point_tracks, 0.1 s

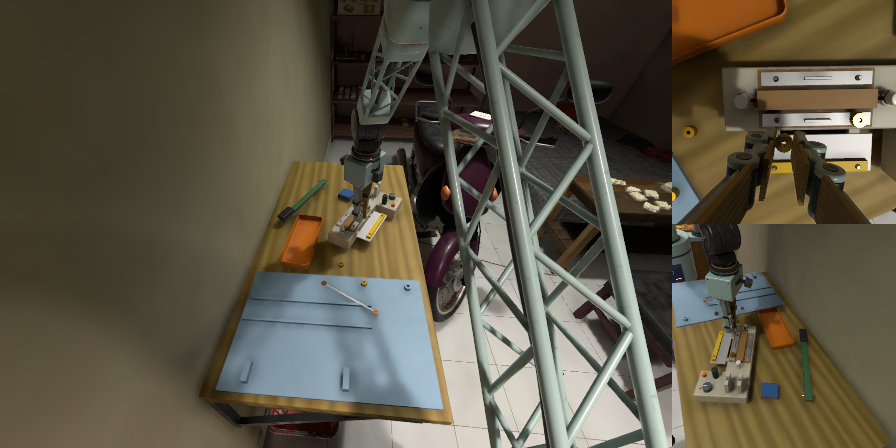R 90 -35 979, 0 73 68, 62 -53 57, 19. Camera 760, 0 -74 -68
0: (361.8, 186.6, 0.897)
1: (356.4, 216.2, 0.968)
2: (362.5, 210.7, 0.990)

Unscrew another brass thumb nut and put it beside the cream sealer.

0: (363.1, 191.8, 0.883)
1: (358.4, 219.9, 0.960)
2: (363.0, 218.0, 0.968)
